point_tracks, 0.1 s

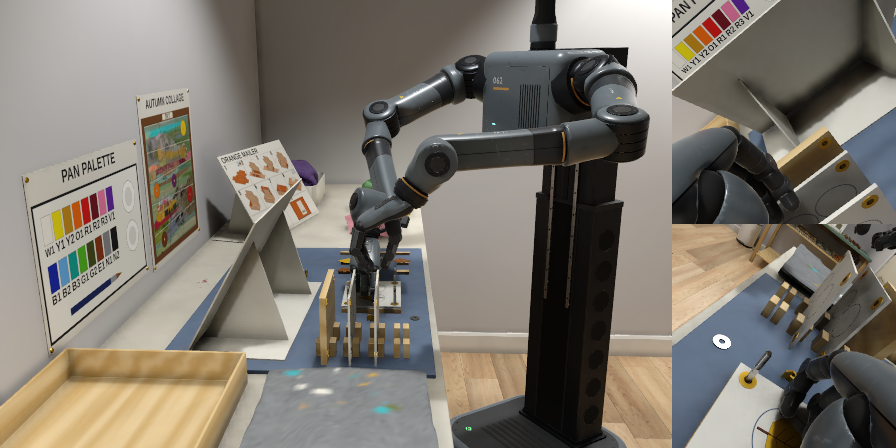R 82 167 1443, 6 97 24, -17 24 -95, 21, tips 17 20 107, 26 72 109, 6 44 75, -13 40 67. L 77 71 1201, 2 97 26, 100 0 -10, 13, tips 17 -32 123, 25 -61 125, 6 -61 125, -14 -61 121. Base. Camera 557, -2 -97 -26
0: (369.1, 246.0, 1.415)
1: (372.5, 294.1, 1.463)
2: (370.3, 300.6, 1.424)
3: (0.017, 0.020, 0.107)
4: (0.026, 0.072, 0.109)
5: (0.006, 0.044, 0.075)
6: (-0.013, 0.040, 0.067)
10: (375.7, 198.4, 1.169)
11: (384.8, 261.0, 1.199)
12: (367.4, 260.9, 1.202)
13: (0.017, -0.032, 0.123)
14: (0.025, -0.061, 0.125)
15: (0.006, -0.061, 0.125)
16: (-0.014, -0.061, 0.121)
base: (0.000, 0.000, 0.000)

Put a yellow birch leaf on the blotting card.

0: (368.6, 237.7, 1.413)
1: (372.2, 285.7, 1.464)
2: (369.6, 293.0, 1.418)
3: (0.017, 0.015, 0.107)
4: (0.026, 0.076, 0.109)
6: (-0.013, 0.040, 0.066)
10: (375.8, 198.2, 1.170)
11: (384.9, 260.9, 1.199)
12: (367.5, 260.7, 1.202)
13: (0.016, -0.032, 0.123)
14: (0.025, -0.062, 0.125)
15: (0.006, -0.060, 0.125)
16: (-0.014, -0.062, 0.121)
